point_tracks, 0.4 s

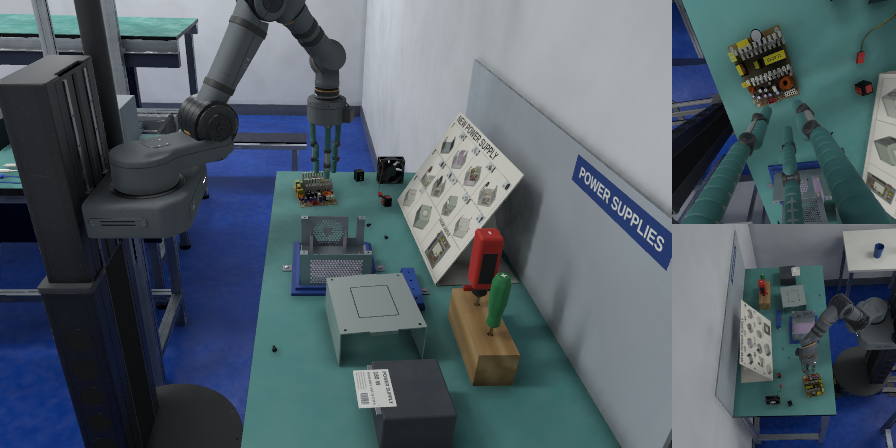R -28 -148 1473, -3 88 47, 80 -27 54, 39. Base. Camera 688, 3 -88 -48
0: (325.4, 126.2, 1.417)
1: (315.8, 171.1, 1.457)
2: (333.3, 166.5, 1.489)
base: (0.000, 0.000, 0.000)

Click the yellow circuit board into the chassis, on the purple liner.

0: (319.7, 120.9, 1.468)
1: (311.1, 164.6, 1.508)
2: (326.7, 159.6, 1.544)
